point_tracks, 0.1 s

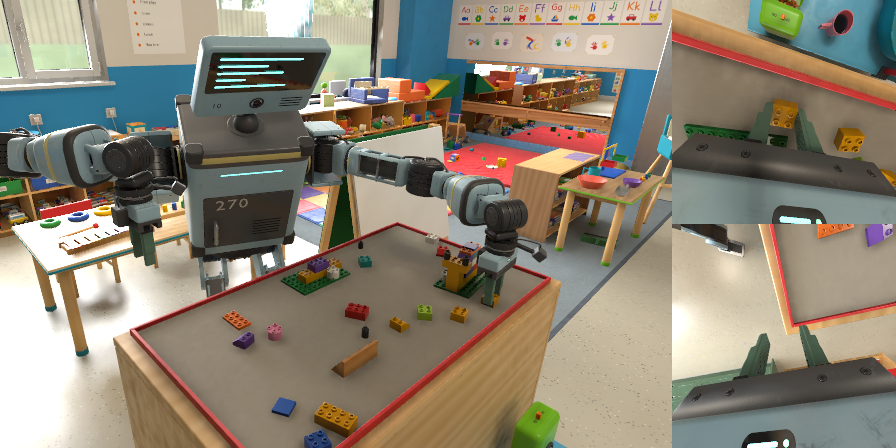R -398 64 947, -2 93 38, 70 28 -66, 42. L 373 172 1091, -1 92 38, -67 28 -69, 31. Base. Camera 598, 2 -92 -38
0: (134.9, 199.4, 0.902)
1: (137.1, 249.2, 0.968)
2: (149.9, 259.1, 0.927)
10: (498.5, 249.9, 1.045)
11: (486.2, 299.3, 1.074)
12: (495.4, 291.1, 1.109)
base: (0.000, 0.000, 0.000)

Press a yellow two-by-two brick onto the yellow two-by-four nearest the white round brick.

10: (498.4, 250.0, 1.045)
11: (489.0, 296.8, 1.084)
12: (492.7, 293.6, 1.098)
